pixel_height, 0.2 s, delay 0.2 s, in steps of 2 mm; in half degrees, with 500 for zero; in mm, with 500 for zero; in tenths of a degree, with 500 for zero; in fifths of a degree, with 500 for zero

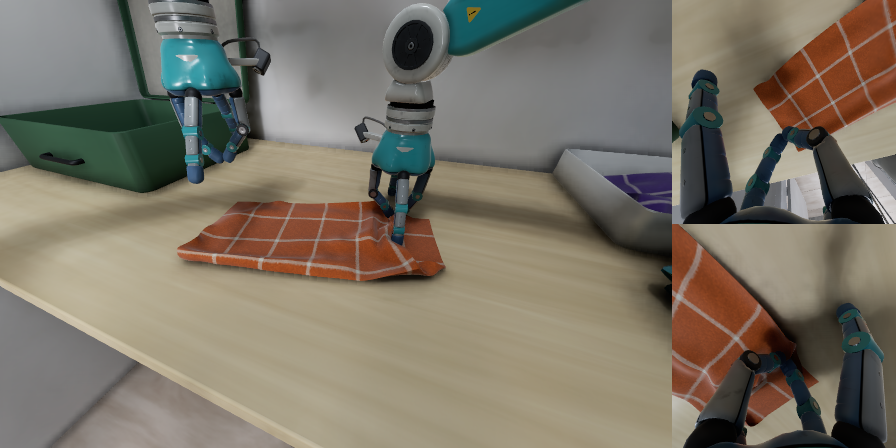R 94 200 332, 0 100 0, 99 0 -14, 0, tips 0 -6 122, 75 0 122, 0 2 123, -76 0 122. L -157 106 329, 0 100 0, 100 0 8, 0, tips 0 7 122, 86 0 116, 0 -4 122, -87 0 116. Base. Head 4 34. Camera 1014, 0 56 83, 100 0 0

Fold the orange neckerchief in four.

R395211406500500500501t500500499i513500493m500500497r486500492 L221153454t500498498i499500500m500504498r500500500
